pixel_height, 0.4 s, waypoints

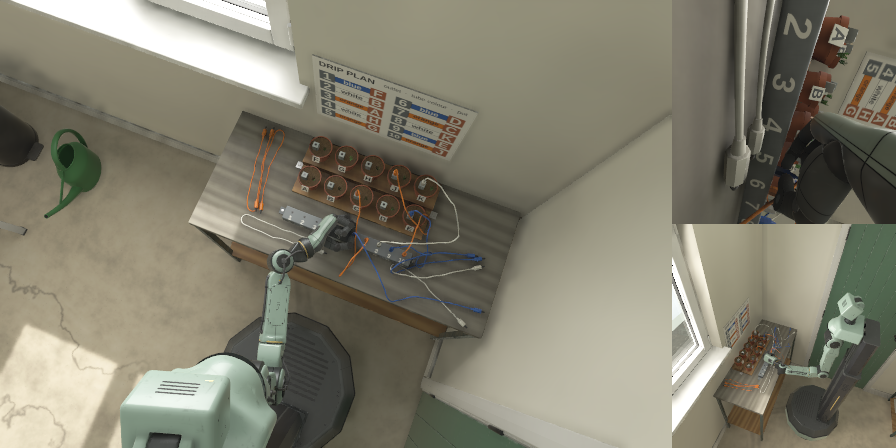R 57 1473 336, 93 36 -11, 15 -10 98, 0, tips 19 43 128, 24 68 131, 8 54 76, -13 52 67. Base. Camera 1519, 0 97 24, 100 0 0

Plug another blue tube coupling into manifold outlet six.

R356234044500500500504t500496500i499504500m500499500r500500500 B500500500
